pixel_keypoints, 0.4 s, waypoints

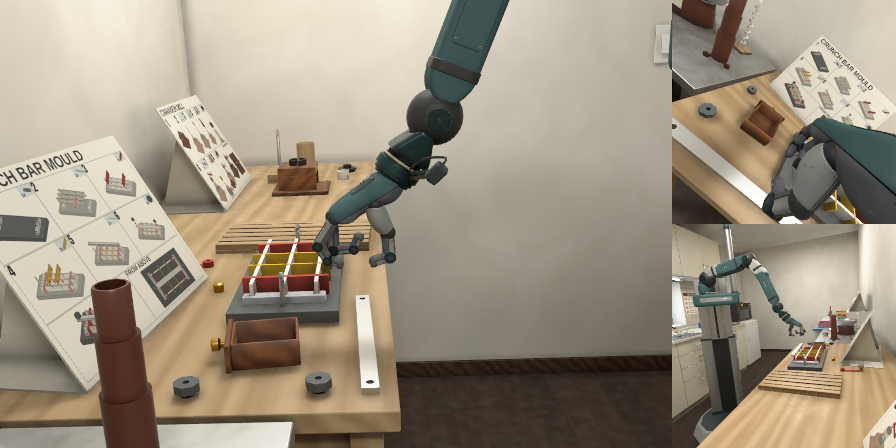R 30 64 972, 5 97 23, -100 4 3, 20, tips 17 23 106, 17 72 107, 6 43 74. Base. Camera 412, -5 -96 -26

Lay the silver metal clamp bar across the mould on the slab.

R515442502535565502504568502t500500500i500500501m500501500 B475500512
